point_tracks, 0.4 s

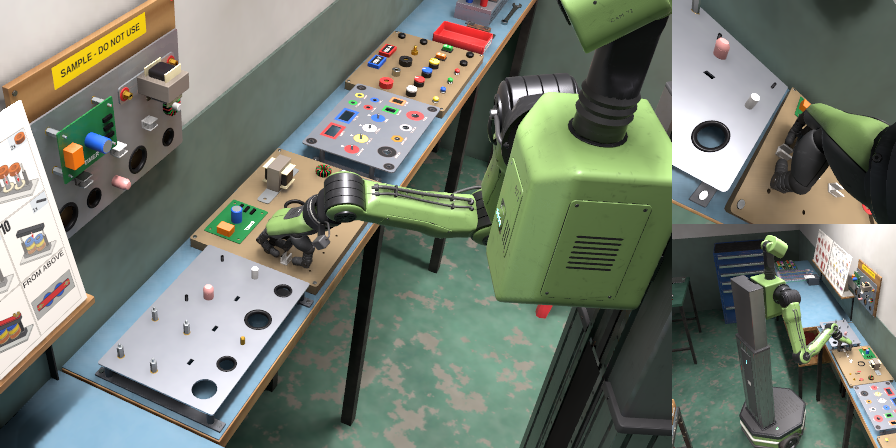R -92 68 1505, -3 71 71, -90 -32 29, 14, tips 18 26 107, 17 68 108, 7 43 75, -10 40 66. Base. Camera 1011, 8 -77 -63
0: (284.5, 213.5, 1.420)
1: (293.9, 262.6, 1.500)
2: (277.5, 256.4, 1.510)
3: (0.018, 0.026, 0.107)
4: (0.017, 0.068, 0.108)
5: (0.007, 0.043, 0.075)
6: (-0.010, 0.040, 0.066)
base: (0.000, 0.000, 0.000)

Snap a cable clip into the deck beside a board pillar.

0: (284.6, 213.5, 1.420)
1: (291.8, 261.8, 1.501)
2: (279.6, 257.2, 1.508)
3: (0.018, 0.031, 0.107)
4: (0.018, 0.059, 0.108)
6: (-0.010, 0.040, 0.067)
